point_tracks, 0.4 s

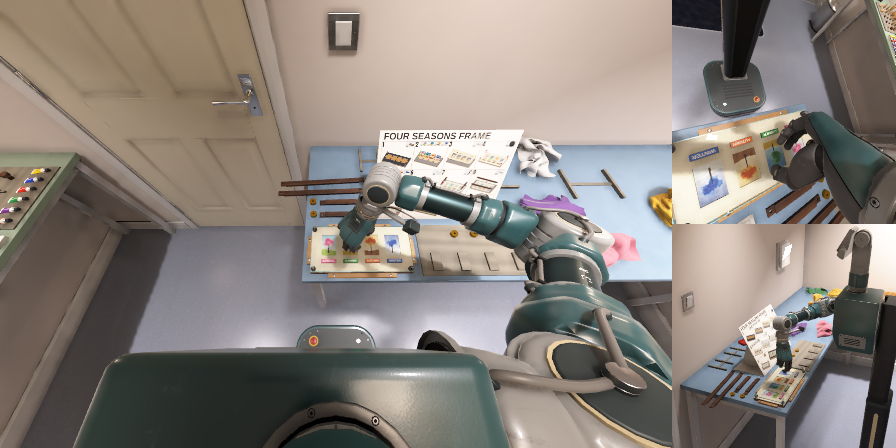R 75 43 640, 24 20 95, -72 70 3, 31, tips 14 24 124, 24 70 125, 6 70 126, -10 40 66, -21 39 60. Base. Head 0 62. Camera 1495, 0 -47 -88
0: (354.8, 230.7, 0.526)
1: (367.5, 231.7, 0.639)
2: (354.8, 244.1, 0.641)
3: (0.014, 0.024, 0.124)
4: (0.024, 0.070, 0.125)
5: (0.006, 0.070, 0.126)
6: (-0.010, 0.040, 0.066)
7: (-0.021, 0.039, 0.060)
base: (0.000, 0.000, 0.000)
head: (0.001, 1.081)

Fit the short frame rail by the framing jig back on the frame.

0: (351.5, 211.6, 0.549)
1: (365.1, 226.3, 0.655)
2: (348.4, 230.7, 0.660)
3: (0.015, 0.024, 0.124)
